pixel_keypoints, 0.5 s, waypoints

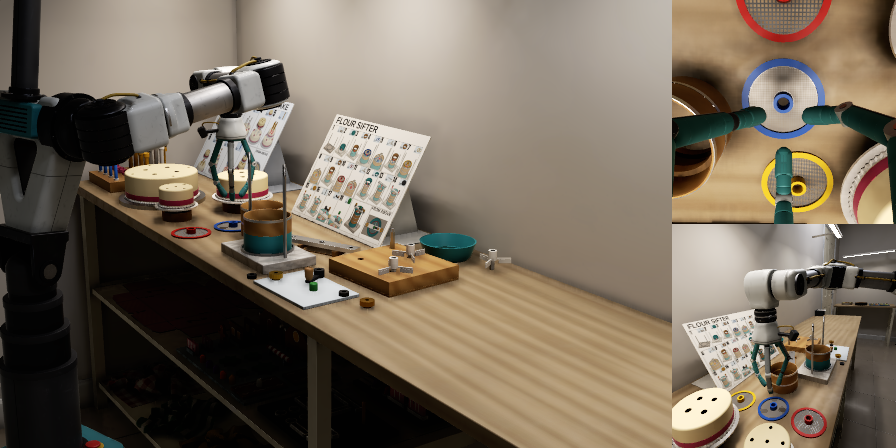R -269 -79 2497, 0 97 26, -5 -26 96, 35, tips 0 -24 200, 21 12 199, -21 12 199. Base. Camera 674, 0 -96 -26

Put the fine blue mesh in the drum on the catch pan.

R395405503396476502397467505t500500500i500500500m500500500
